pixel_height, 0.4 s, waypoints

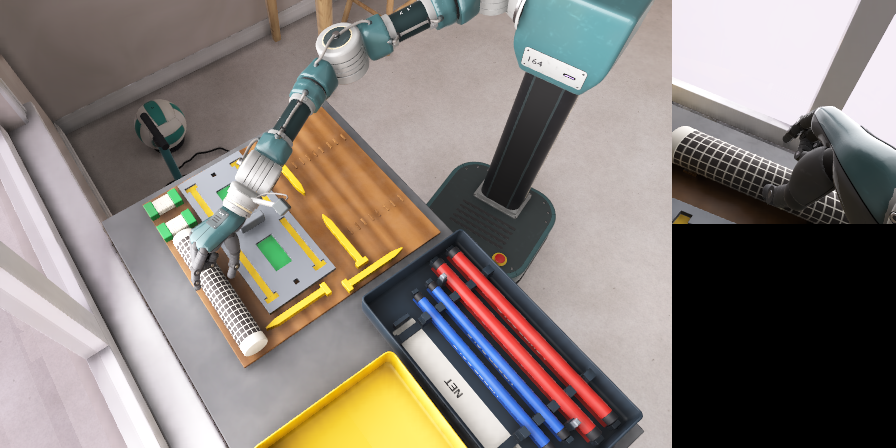R -263 925 412, -13 82 -56, -72 -47 -52, 40, tips 15 9 124, 15 84 126, 6 44 74, -10 40 66, -22 39 60. Base. Camera 1005, -2 87 50, 100 3 0

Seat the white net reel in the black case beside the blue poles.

R218284043500500500501t500500500i500500500m500499500l500500500 B500500500
